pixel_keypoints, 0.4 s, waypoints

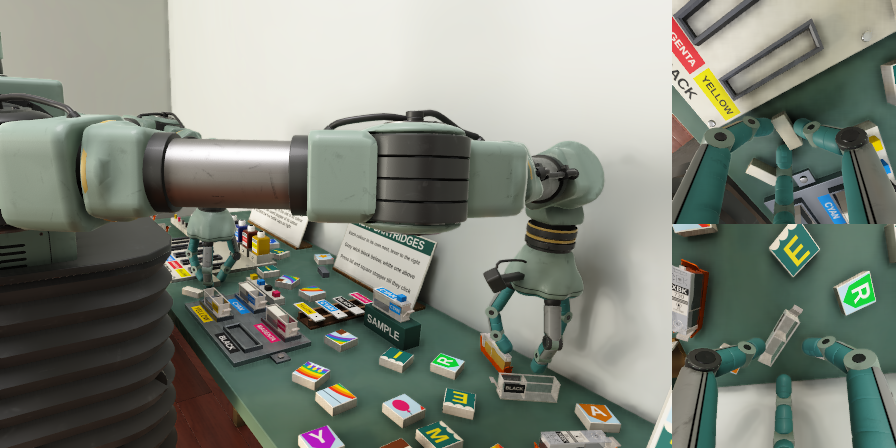R 265 172 661, -5 96 26, 3 -26 96, 45, tips 0 -30 147, 26 15 147, -26 15 147. L -255 109 989, -10 94 32, 82 -11 56, 26, tips 0 20 147, 18 -11 147, -19 -10 146. Base. Camera 390, 5 -96 -26

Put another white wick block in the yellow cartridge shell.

R706563501699703504684670497t500500500i500500500m500500500 L376484496381566491368569502t500497499i496503498m505503499 B500500500
